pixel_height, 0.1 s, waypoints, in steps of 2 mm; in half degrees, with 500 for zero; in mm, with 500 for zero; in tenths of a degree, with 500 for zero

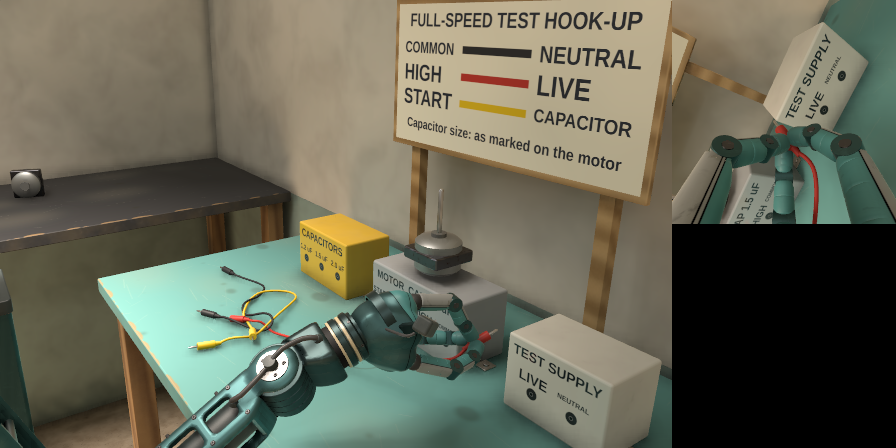R 166 381 685, 92 25 31, -24 97 -8, 2, tips 0 -3 147, 11 6 151, -11 6 151. Base. Camera 1341, 0 32 95, 100 0 0

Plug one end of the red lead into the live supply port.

R484341482502478496499t500504498i484491490m518490489 B501500500
